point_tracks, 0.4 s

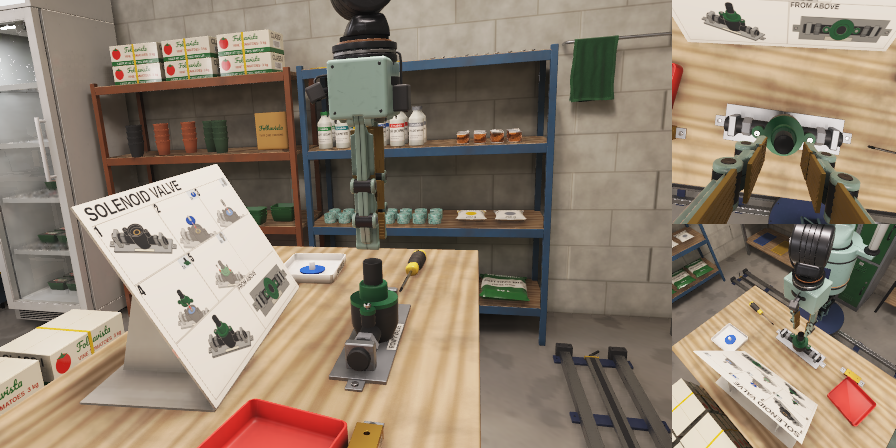R 53 6 739, 5 97 23, 27 -24 93, 46. Camera 362, -6 -97 -23
0: (367.3, 146.8, 0.711)
1: (365.9, 232.7, 0.708)
2: (374.7, 221.7, 0.770)

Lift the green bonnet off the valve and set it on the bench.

0: (367.7, 157.1, 0.714)
1: (366.3, 242.6, 0.711)
2: (375.1, 231.0, 0.773)
